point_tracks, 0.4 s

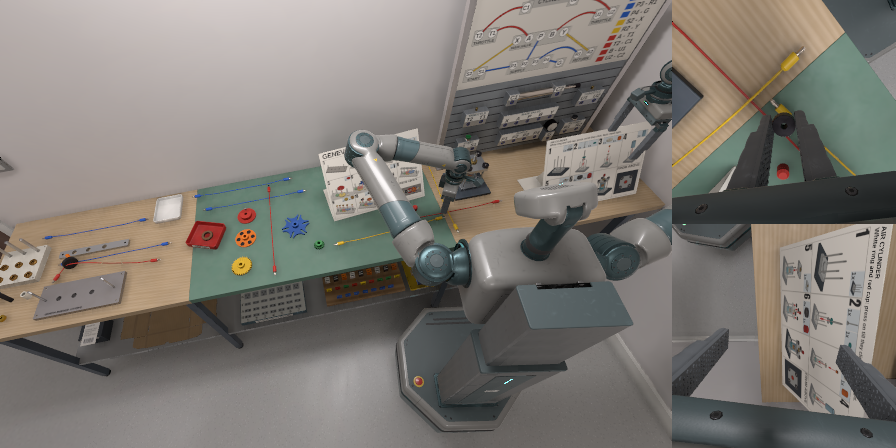R 968 -278 1135, 8 57 82, -2 -82 58, 128. L 438 -67 1352, 8 57 82, -40 77 -50, 26. Base. Camera 1192, -8 -57 -82
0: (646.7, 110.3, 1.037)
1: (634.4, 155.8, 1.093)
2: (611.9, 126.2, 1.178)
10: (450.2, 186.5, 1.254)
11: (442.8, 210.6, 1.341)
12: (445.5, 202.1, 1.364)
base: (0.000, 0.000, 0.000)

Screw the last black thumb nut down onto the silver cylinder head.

0: (646.5, 110.2, 1.038)
1: (634.2, 155.7, 1.093)
2: (611.7, 126.1, 1.179)
10: (461.3, 153.2, 1.271)
11: (455.8, 176.9, 1.363)
12: (453.6, 173.4, 1.374)
